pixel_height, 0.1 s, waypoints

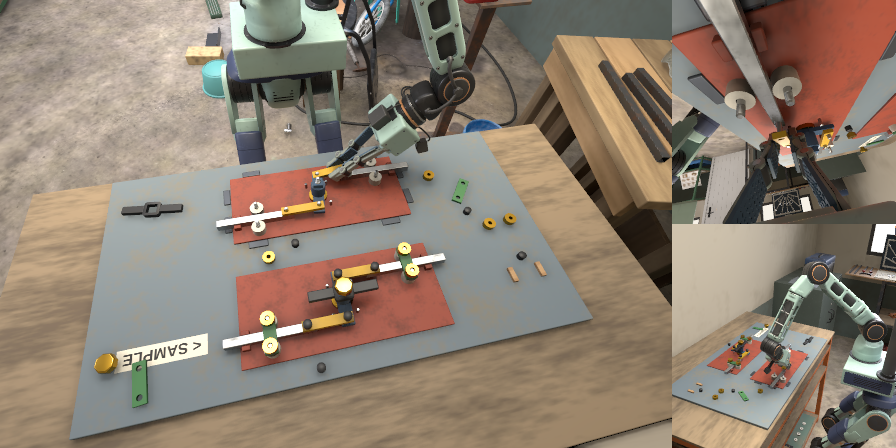R 17 562 487, -71 69 -14, 21 1 -98, 17. Base. Camera 615, 2 85 52, 100 -2 0

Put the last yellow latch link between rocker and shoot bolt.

R336168052500500500490 B500499500
